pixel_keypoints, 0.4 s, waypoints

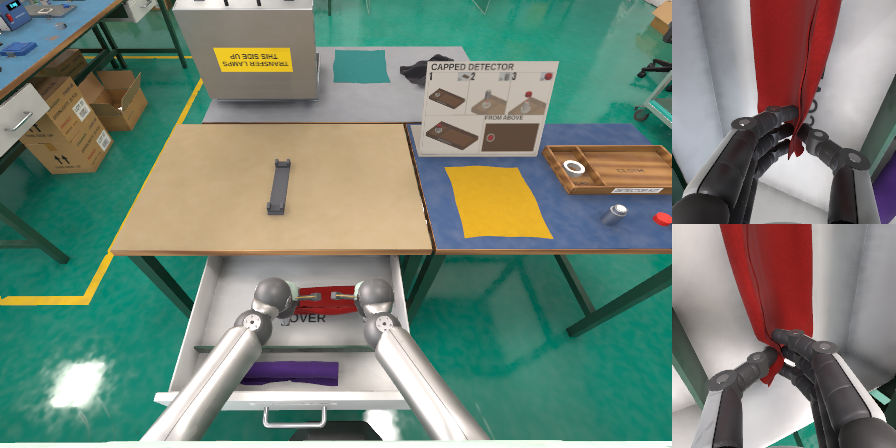R 83 219 880, -1 29 96, 1 -96 29, 2, tips 0 -16 144, 23 -4 145, 0 4 148, -23 -4 145. L -133 221 878, 0 30 95, -1 95 -30, 2, tips 0 23 143, 23 6 144, 0 4 144, -23 6 143. Base. Head 0 52. Camera 1524, 0 -62 -79

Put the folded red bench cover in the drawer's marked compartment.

R533629512528646502528638502t500511495i500497498m500490495r500497498 L446631511452647501452640501t500498500i500500499m500503499r500500500 B500500500
